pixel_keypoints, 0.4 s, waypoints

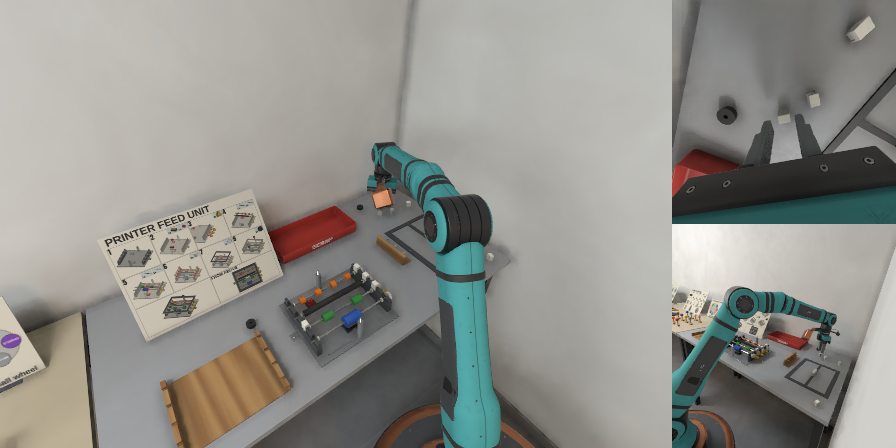R 180 -77 1315, 1 79 61, 97 13 -19, 31. Camera 793, -1 -79 -61

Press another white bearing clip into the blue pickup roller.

R545438510537475509548477509
